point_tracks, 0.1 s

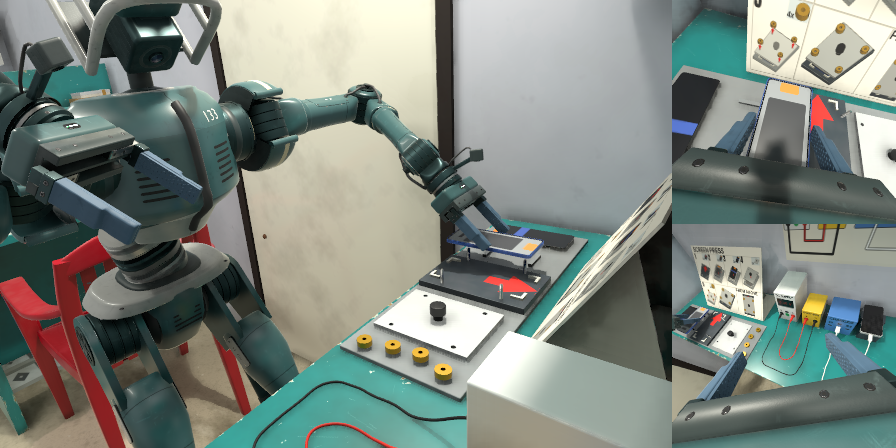R -170 -17 443, 85 53 4, -17 33 -93, 110. L 300 22 874, 62 75 -24, -66 33 -68, 76. Base. Camera 1234, -10 -93 -35
0: (51.4, 139.3, 0.439)
1: (190.0, 188.5, 0.503)
2: (118.5, 228.6, 0.383)
10: (449.3, 188.4, 0.903)
11: (480.7, 243.4, 0.842)
12: (502.0, 226.0, 0.907)
base: (0.000, 0.000, 0.000)

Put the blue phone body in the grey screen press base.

0: (51.3, 139.2, 0.439)
1: (189.9, 188.4, 0.504)
2: (118.4, 228.5, 0.383)
10: (435.9, 193.9, 0.879)
11: (468.4, 249.8, 0.822)
12: (489.0, 233.4, 0.880)
